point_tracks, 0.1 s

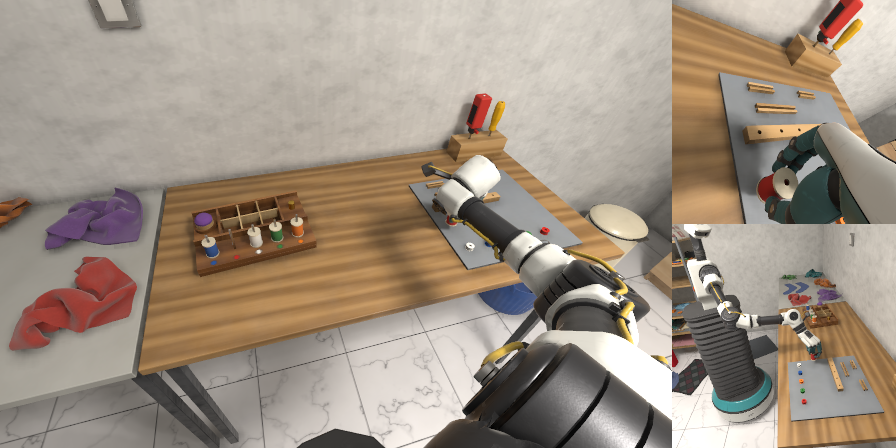R 322 -29 874, -2 71 70, 46 -62 64, 24, tips 15 26 125, 24 64 126, 6 65 125, -10 41 57, -22 41 51. Base. Head -37 43. Camera 1452, 2 -71 -70
0: (466.7, 176.5, 0.790)
1: (451.4, 217.3, 0.860)
2: (455.0, 207.5, 0.889)
3: (0.015, 0.026, 0.125)
4: (0.024, 0.064, 0.126)
5: (0.006, 0.065, 0.125)
6: (-0.010, 0.041, 0.057)
7: (-0.022, 0.041, 0.051)
base: (0.000, 0.000, 0.000)
head: (-0.643, 0.743)

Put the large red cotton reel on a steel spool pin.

0: (450.8, 172.0, 0.771)
1: (437.8, 212.6, 0.846)
2: (439.3, 205.6, 0.865)
3: (0.016, 0.037, 0.122)
4: (0.023, 0.057, 0.124)
5: (0.006, 0.060, 0.123)
6: (-0.010, 0.043, 0.056)
7: (-0.021, 0.042, 0.051)
head: (-0.641, 0.743)
